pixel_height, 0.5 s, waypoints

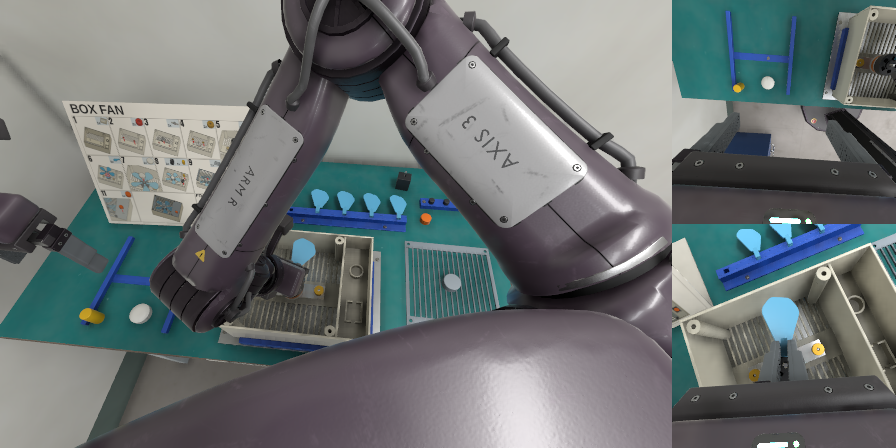R -88 540 237, 20 87 46, 92 0 -40, 9. L -379 352 167, 0 100 1, 99 0 -11, 110. Base. Camera 650, 0 85 53, 100 0 0

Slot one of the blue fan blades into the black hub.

R292268099499500501492 L053257298 B500500500
